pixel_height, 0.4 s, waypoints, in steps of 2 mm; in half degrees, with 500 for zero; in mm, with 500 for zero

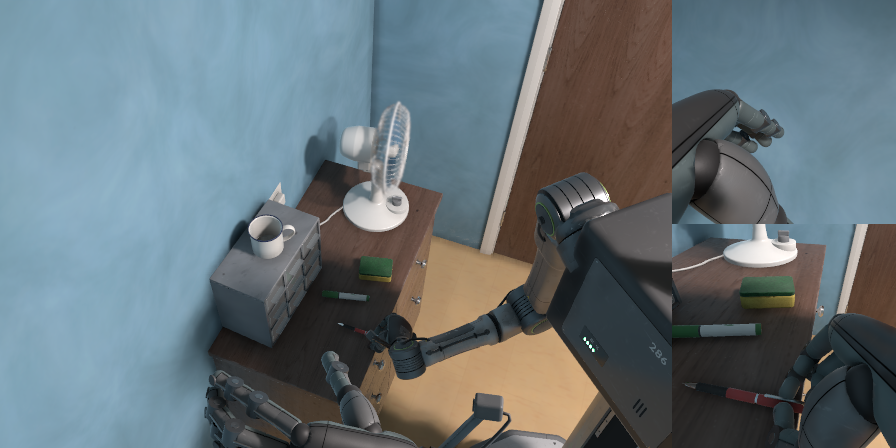R 83 1561 904, -49 84 25, 45 0 89, 0, tips 21 43 128, 22 64 130, 8 52 77, -11 48 70, -25 48 63. L -66 621 315, -56 22 80, 79 44 43, 114, tips 18 13 147, 25 -124 148, 5 -124 149, -15 -125 145, -33 -123 122. Camera 1571, -1 77 64, 100 1 0

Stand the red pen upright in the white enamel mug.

R374331018500500500500t501504498i501495498m500501498r499502498l500501498 L279375475500500500500
